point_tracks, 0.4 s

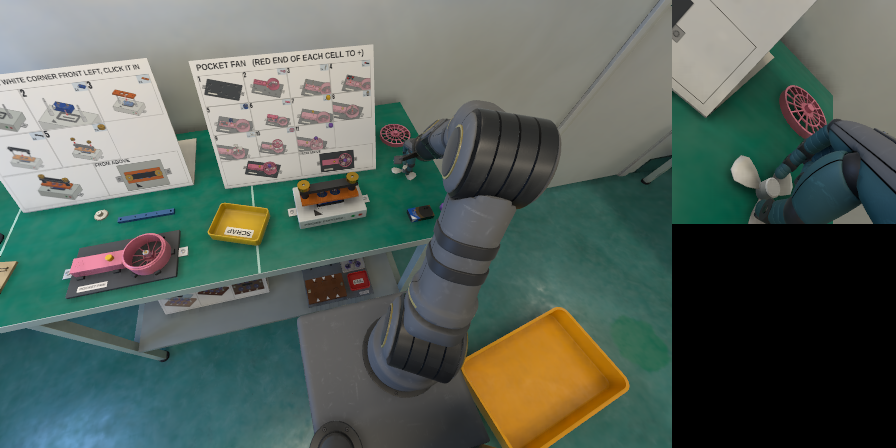R 197 -161 792, 0 53 85, -6 -84 53, 13, tips 12 21 105, 13 58 105, 6 36 63. Base. Camera 600, 0 -54 -84
0: (415.5, 130.5, 0.690)
1: (406.4, 169.8, 0.783)
2: (404.2, 161.0, 0.801)
3: (0.012, 0.021, 0.105)
4: (0.013, 0.058, 0.105)
5: (0.006, 0.036, 0.063)
base: (0.000, 0.000, 0.000)

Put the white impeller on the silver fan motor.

0: (415.4, 130.5, 0.690)
1: (406.1, 168.7, 0.785)
2: (404.4, 162.0, 0.798)
3: (0.012, 0.027, 0.105)
4: (0.013, 0.053, 0.105)
